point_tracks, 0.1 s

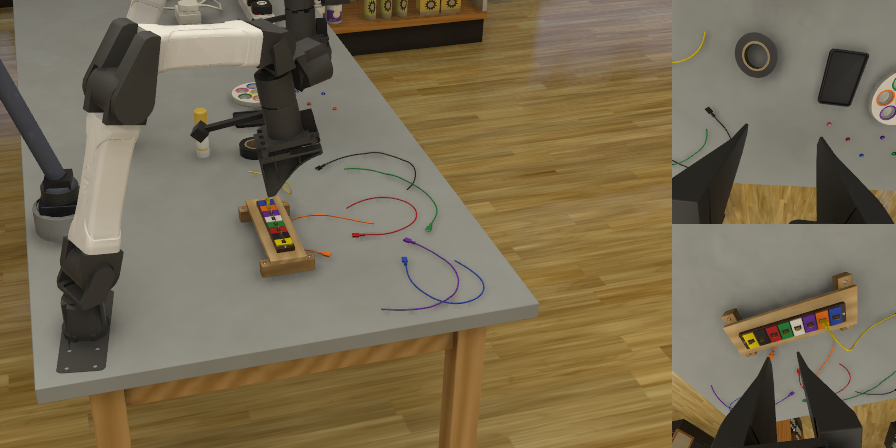R -108 -62 1713, 16 82 55, -17 -52 84, 28. L -106 -281 2053, 4 85 52, -12 -51 85, 75. Camera 960, 0 -85 -52
0: (252.9, 119.8, 1.647)
1: (270.0, 192.1, 1.693)
2: (266.6, 177.5, 1.733)
10: (276.1, 19.0, 1.991)
11: (278.6, 68.6, 2.093)
12: (282.3, 87.9, 2.012)

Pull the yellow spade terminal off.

0: (242.8, 112.7, 1.678)
1: (262.9, 183.2, 1.724)
2: (258.9, 169.2, 1.764)
